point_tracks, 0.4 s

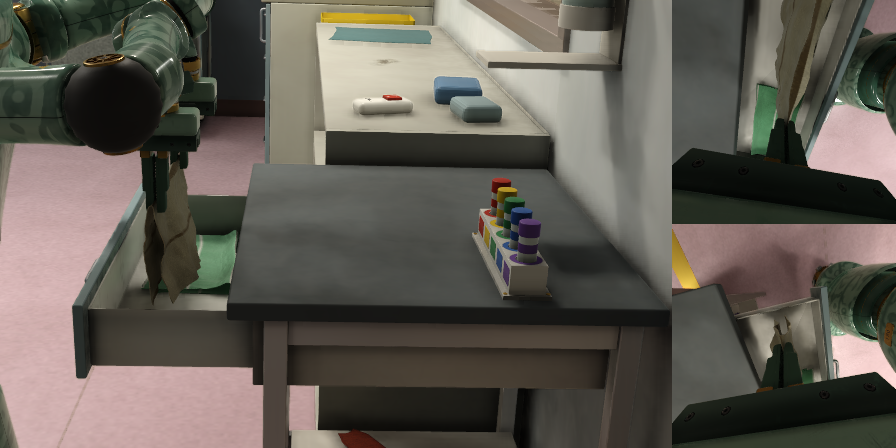R -232 -29 1277, -2 95 32, -100 -1 -4, 2. L -234 -96 1477, -2 94 33, -100 -1 -3, 2. Base. Camera 1258, 3 -95 -32
0: (152.5, 109.4, 1.239)
1: (164.2, 201.0, 1.278)
2: (146.9, 200.7, 1.277)
10: (176.0, 78.9, 1.437)
11: (170.8, 158.5, 1.477)
12: (185.8, 158.7, 1.477)
base: (0.000, 0.000, 0.000)

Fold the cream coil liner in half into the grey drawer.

0: (114.1, 157.5, 1.258)
1: (125.3, 246.4, 1.296)
2: (109.6, 246.0, 1.295)
10: (141.2, 120.6, 1.457)
11: (137.0, 198.2, 1.496)
12: (150.6, 198.5, 1.496)
